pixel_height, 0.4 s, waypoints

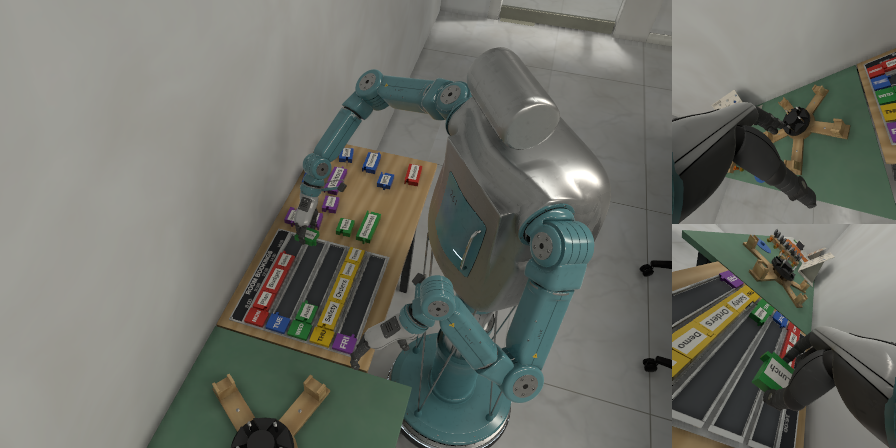R -110 1332 1140, 0 100 0, -46 0 -89, 29, tips 15 17 124, 16 76 125, 7 45 63. L 80 1127 616, 0 100 0, 96 0 29, 96, tips 15 12 123, 21 -106 124, 4 -106 125. Base. Camera 1450, -1 75 66, 100 2 0

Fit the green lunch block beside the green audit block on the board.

R309246130499434500484t501516498i501484497m500500500 L380353323 B500500500
